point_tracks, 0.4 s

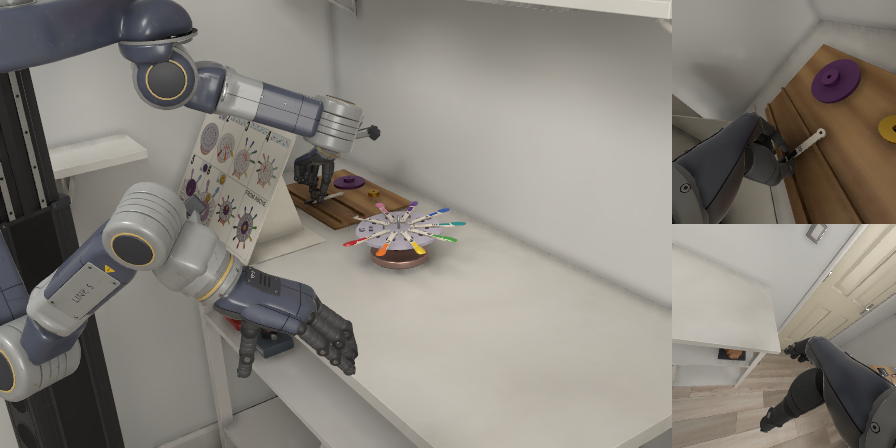R -47 155 862, 15 86 49, 99 -16 -2, 96, tips 15 -12 123, 21 106 124, 4 106 125, -13 107 122, -28 104 102. L -46 -67 1800, -8 94 32, 52 32 -79, 6, tips 15 -32 124, 16 -62 125, 6 -43 74, -10 -40 66, -21 -39 60. Base. Camera 1496, -7 -91 -41
0: (274.0, 271.5, 0.803)
1: (243.8, 367.0, 0.863)
2: (344.4, 351.0, 0.861)
3: (0.015, -0.012, 0.123)
4: (0.021, 0.106, 0.124)
5: (0.004, 0.106, 0.125)
6: (-0.013, 0.107, 0.122)
7: (-0.028, 0.104, 0.102)
10: (319.7, 145.5, 1.761)
11: (318.5, 196.4, 1.790)
12: (313.1, 193.3, 1.810)
13: (0.015, -0.032, 0.124)
14: (0.016, -0.062, 0.125)
15: (0.006, -0.043, 0.074)
16: (-0.010, -0.040, 0.066)
17: (-0.021, -0.039, 0.060)
base: (0.000, 0.000, 0.000)

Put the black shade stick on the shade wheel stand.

0: (273.8, 271.6, 0.803)
1: (243.8, 367.1, 0.863)
2: (344.4, 351.0, 0.860)
10: (320.1, 147.5, 1.763)
11: (318.9, 198.3, 1.792)
12: (313.5, 195.2, 1.812)
14: (0.016, -0.061, 0.125)
16: (-0.010, -0.040, 0.065)
